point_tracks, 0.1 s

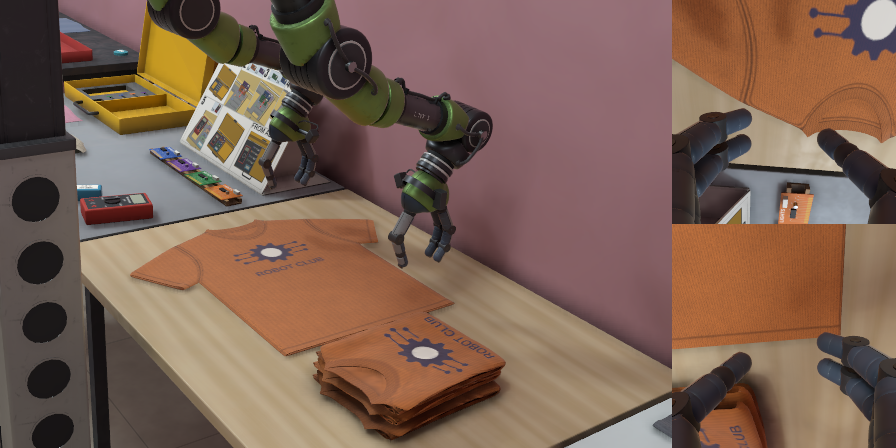R 144 53 1582, -6 92 39, 81 -18 55, 52, tips 0 -35 146, 12 34 147, -12 34 147. L -101 -94 1890, -6 92 39, -81 18 -55, 52, tips 0 36 145, 12 -34 147, -12 -34 147. Base. Camera 770, 6 -92 -39
0: (424.7, 189.4, 1.535)
1: (401.8, 258.0, 1.562)
2: (433.5, 249.6, 1.602)
3: (0.000, -0.035, 0.146)
4: (0.012, 0.034, 0.147)
5: (-0.012, 0.034, 0.147)
10: (288.9, 122.5, 1.843)
11: (271.8, 180.7, 1.870)
12: (301.1, 175.2, 1.910)
13: (0.000, 0.036, 0.145)
14: (0.012, -0.034, 0.147)
15: (-0.012, -0.034, 0.147)
base: (0.000, 0.000, 0.000)

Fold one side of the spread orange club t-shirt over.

0: (422.8, 206.3, 1.547)
1: (400.1, 274.0, 1.574)
2: (431.8, 265.2, 1.614)
10: (288.4, 137.1, 1.855)
11: (271.4, 194.8, 1.882)
12: (300.7, 189.1, 1.922)
13: (0.000, 0.036, 0.146)
